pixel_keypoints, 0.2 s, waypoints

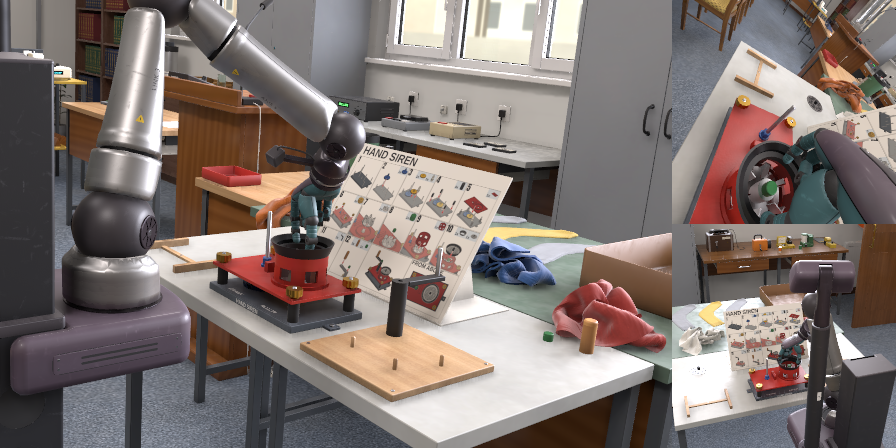R -58 32 1452, -8 97 24, -33 -25 91, 41, tips 16 9 124, 16 86 125, 6 43 74, -10 40 66, -21 39 59. Base. Camera 489, 8 -97 -23

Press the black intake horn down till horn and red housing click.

R470435501470539504461527498t499510500i499490500m500500500r500500500l500500500 B500500500
